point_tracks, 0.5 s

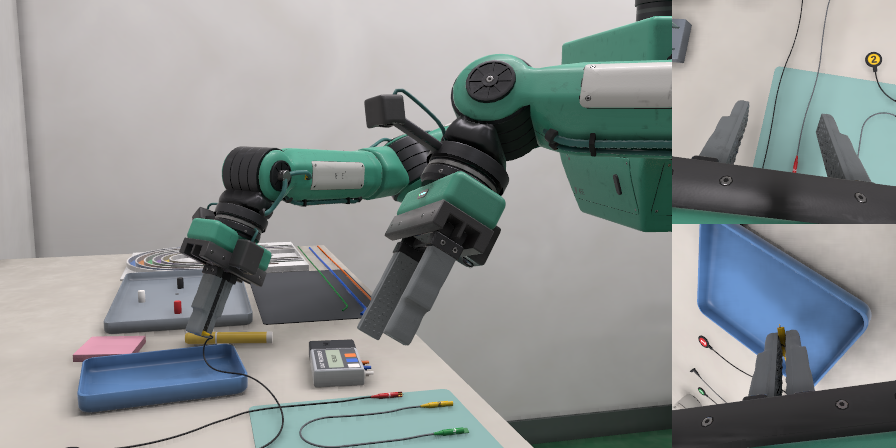R -166 125 826, -30 91 -27, 54 40 74, 5. L 41 79 531, -48 85 -22, -25 11 96, 59. Camera 306, -1 -99 -15
0: (233.5, 234.9, 0.858)
1: (192.8, 321.9, 0.816)
2: (206.7, 327.6, 0.835)
10: (453.2, 194.6, 0.557)
11: (371.3, 320.9, 0.569)
12: (404.2, 324.5, 0.493)

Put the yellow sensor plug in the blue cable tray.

0: (233.9, 264.3, 0.862)
1: (194.8, 352.8, 0.823)
2: (206.1, 356.9, 0.838)
10: (453.1, 194.8, 0.557)
11: (371.2, 321.1, 0.569)
12: (404.1, 324.9, 0.493)
